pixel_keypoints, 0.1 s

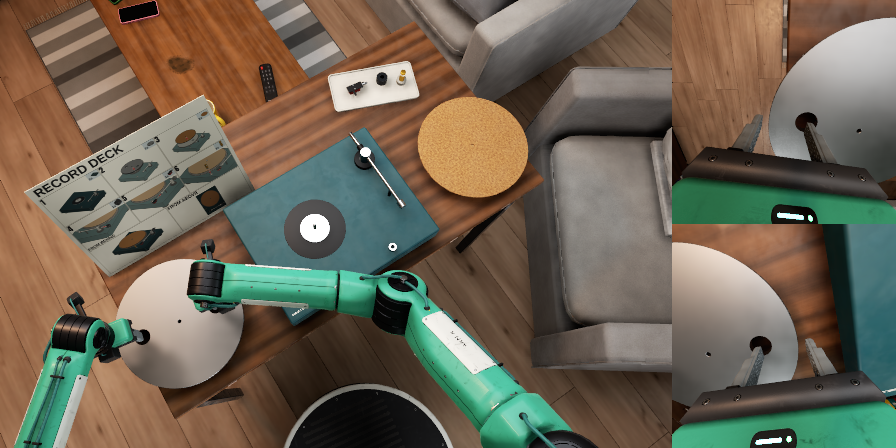R -249 173 1177, -1 30 95, 91 -39 13, 62. L -482 270 1147, 0 30 95, 92 -38 12, 62. Base. Camera 1247, 0 -29 -96

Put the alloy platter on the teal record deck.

R383598519 L269670520307666518273688518
